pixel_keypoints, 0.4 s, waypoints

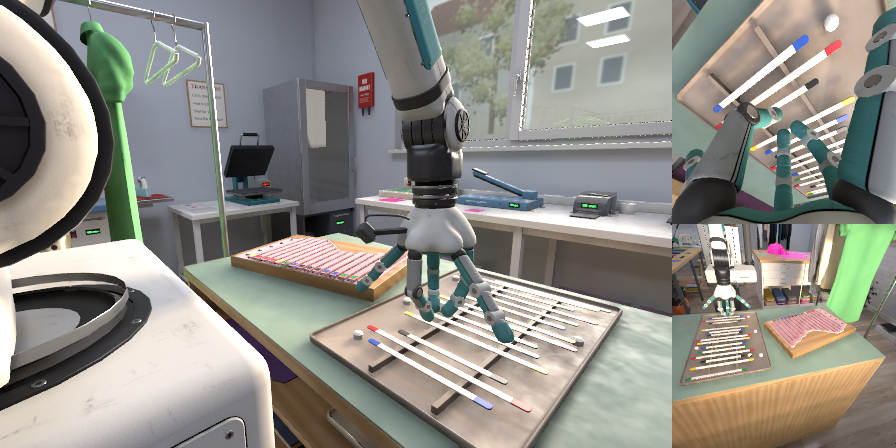R 144 121 481, 5 98 17, 76 -15 63, 17, tips 0 -17 147, 113 -37 129, 10 13 147, -10 13 147, -112 -37 129. Base. Camera 299, -2 -98 -21

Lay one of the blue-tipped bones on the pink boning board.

R583562410574700408593682418t500500500i499500500m500500500r500500500l500500500 B500500500
